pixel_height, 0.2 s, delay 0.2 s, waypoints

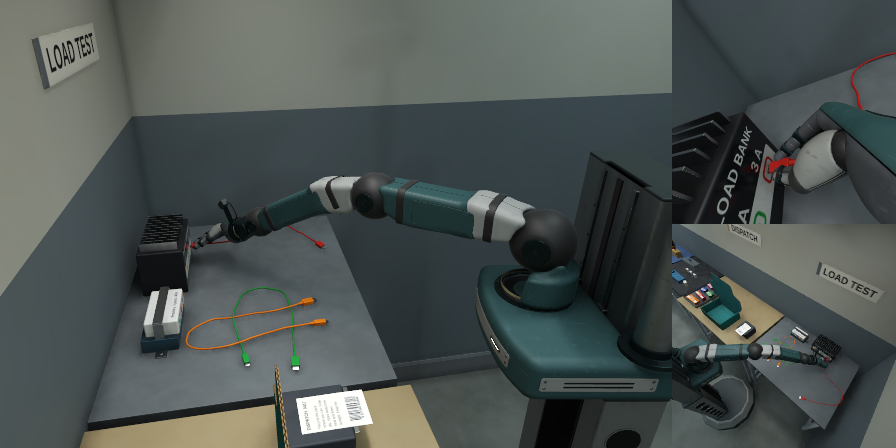R -388 646 1239, -89 43 -14, -3 25 97, 0, tips 8 39 123, 16 59 126, 6 45 63. Base. Camera 705, 0 43 90, 100 0 0

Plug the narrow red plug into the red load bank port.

R194244055500500500500t510528487i507467484 B500500500
